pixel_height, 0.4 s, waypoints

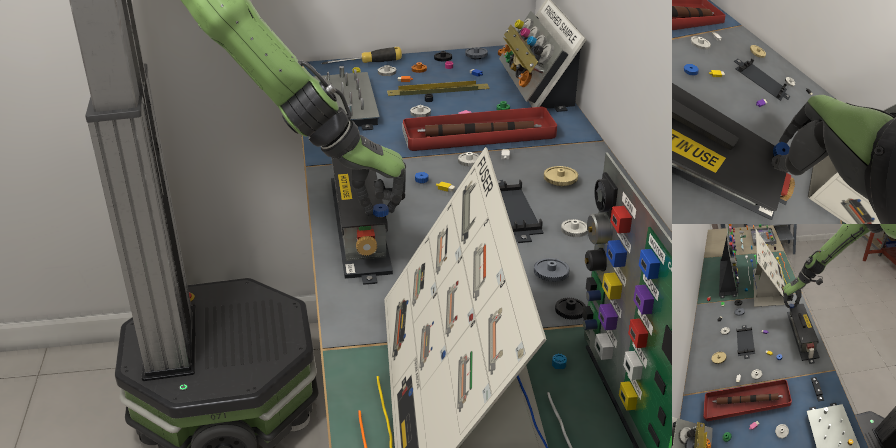R 31 745 1233, 0 100 1, 100 0 8, 10, tips 15 28 125, 16 62 125, 7 45 70, -10 41 62. Base. Camera 843, -3 53 85, 100 6 0

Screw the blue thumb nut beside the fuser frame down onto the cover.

R380205098500500500506t493498499i506504500m500500500r500500500 B500500500
